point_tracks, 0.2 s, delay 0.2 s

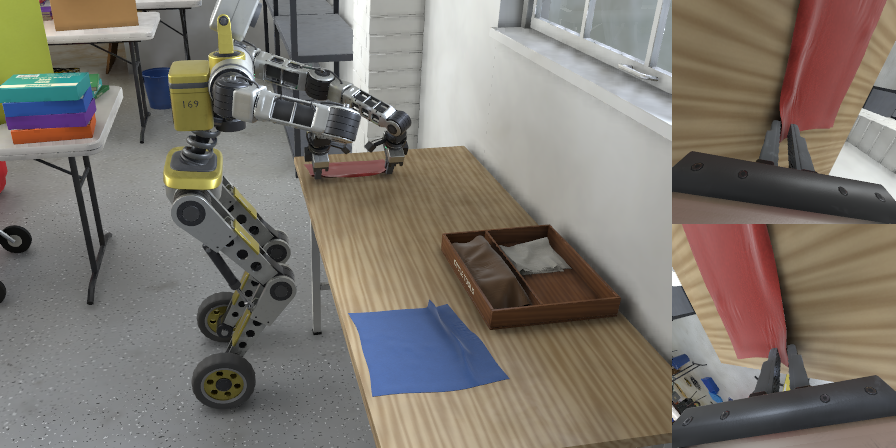R -59 -163 2119, -7 57 82, 15 82 -56, 12. L 171 -182 2152, -7 57 82, -14 -82 56, 12. Base. Camera 866, 0 -89 -47
0: (318.3, 147.2, 2.021)
1: (315.8, 168.3, 2.128)
2: (317.1, 176.1, 2.110)
10: (393.2, 142.3, 2.054)
11: (386.9, 163.2, 2.161)
12: (388.7, 170.9, 2.143)
base: (0.000, 0.000, 0.000)

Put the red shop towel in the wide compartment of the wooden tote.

0: (318.2, 145.4, 2.019)
1: (315.7, 166.4, 2.127)
2: (317.3, 175.5, 2.105)
10: (392.8, 141.0, 2.052)
11: (386.6, 161.7, 2.160)
12: (388.8, 170.7, 2.139)
